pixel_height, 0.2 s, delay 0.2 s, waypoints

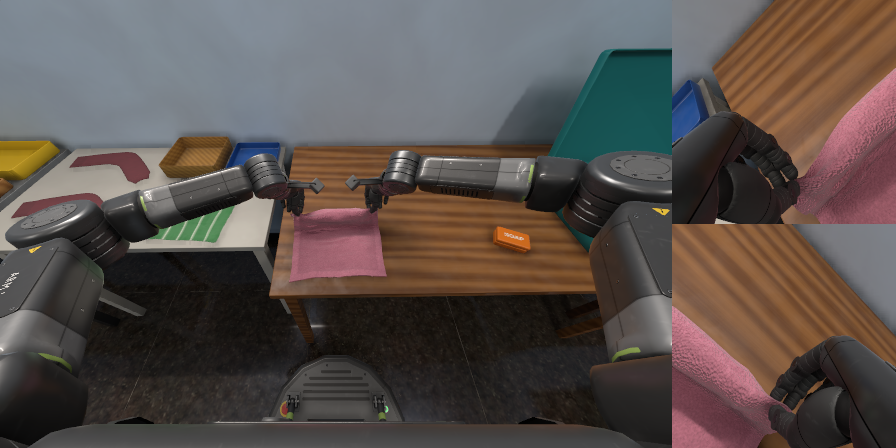R 109 501 453, 1 100 -8, -16 8 98, 2, tips 16 42 122, 21 58 125, 4 59 125, -12 55 122, -28 56 109. L -114 501 442, -1 100 -8, -14 -8 -99, 0, tips 17 -42 122, 21 -57 125, 4 -55 124, -13 -52 122, -27 -54 110. Base. Head 0 48. Camera 588, 0 79 62, 100 0 0

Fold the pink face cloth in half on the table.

R372212098502499500498t500508497i500493498m500498499r500501500l500500500 L295215097502501501500t500492497i499507498m500501499r500500500l500500500 B500501500
